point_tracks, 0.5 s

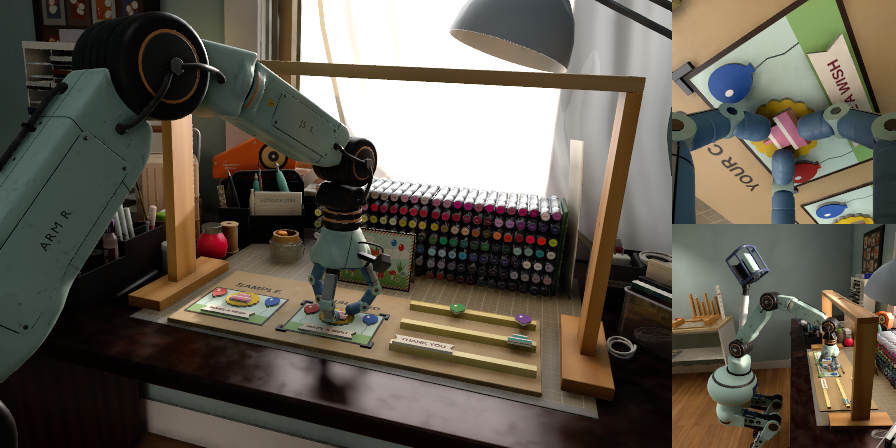R 3 146 911, -4 96 28, -98 2 -20, 24, tips 0 -20 132, 17 10 132, -18 9 133. Base. Camera 408, 4 -96 -28
0: (340.0, 242.9, 0.878)
1: (350.2, 313.5, 0.915)
2: (323.6, 314.9, 0.906)
3: (0.000, -0.020, 0.132)
4: (0.017, 0.010, 0.132)
5: (-0.018, 0.009, 0.133)
base: (0.000, 0.000, 0.000)

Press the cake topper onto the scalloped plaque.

0: (339.3, 235.7, 0.873)
1: (364.0, 305.2, 0.916)
2: (312.0, 308.5, 0.902)
3: (0.000, -0.040, 0.142)
4: (0.038, 0.021, 0.145)
5: (-0.038, 0.021, 0.146)
